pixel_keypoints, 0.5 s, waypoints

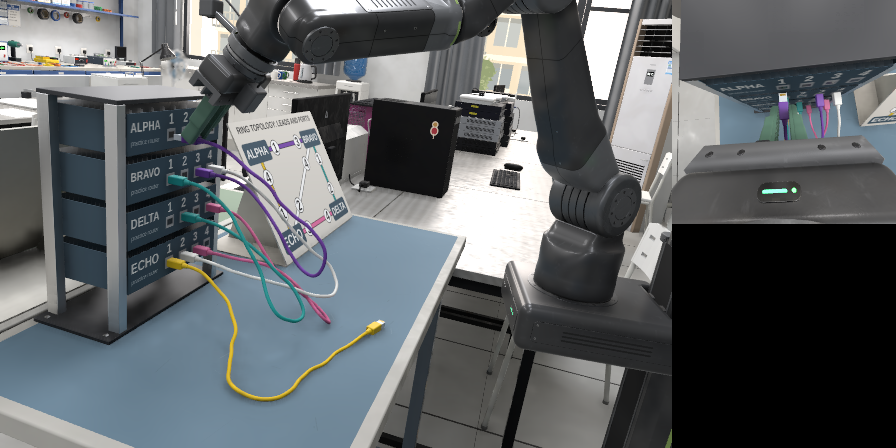R -198 -129 774, -62 66 42, 35 -24 90, 13. Camera 414, 11 -95 -29

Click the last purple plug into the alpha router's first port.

R401259504353361512361359496
